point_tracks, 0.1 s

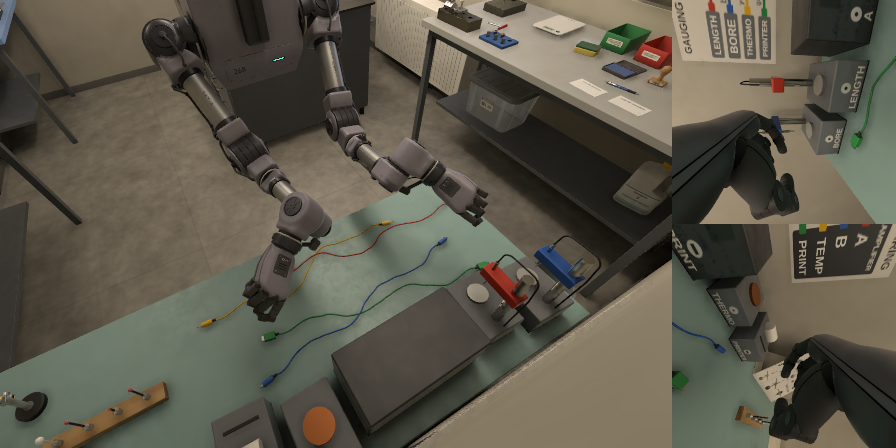R -174 173 683, -70 63 34, 24 65 -72, 15, tips 15 25 108, 23 67 110, 5 44 74, -11 40 66, -27 38 59. L 354 -34 814, 81 27 51, -24 -65 72, 15, tips 16 -25 108, 23 -68 110, 5 -44 74, -11 -40 66, -27 -38 60. Base. Camera 815, -5 -62 -78
0: (289.6, 271.9, 0.643)
1: (252.1, 298.0, 0.696)
2: (253.0, 311.9, 0.670)
3: (0.015, 0.025, 0.108)
4: (0.023, 0.067, 0.110)
5: (0.005, 0.044, 0.074)
6: (-0.011, 0.040, 0.066)
7: (-0.027, 0.038, 0.059)
10: (445.3, 194.7, 0.753)
11: (472.0, 205.4, 0.827)
12: (479.8, 214.1, 0.801)
13: (0.016, -0.025, 0.108)
14: (0.023, -0.068, 0.110)
15: (0.005, -0.044, 0.074)
16: (-0.011, -0.040, 0.066)
17: (-0.027, -0.038, 0.060)
base: (0.000, 0.000, 0.000)

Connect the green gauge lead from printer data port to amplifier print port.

0: (291.2, 276.8, 0.658)
1: (254.4, 302.0, 0.711)
2: (255.4, 315.8, 0.686)
4: (0.023, 0.068, 0.109)
5: (0.005, 0.044, 0.075)
7: (-0.027, 0.037, 0.059)
10: (443.5, 200.5, 0.768)
11: (469.8, 210.5, 0.843)
12: (477.4, 219.2, 0.817)
13: (0.016, -0.026, 0.109)
14: (0.023, -0.068, 0.109)
16: (-0.011, -0.040, 0.067)
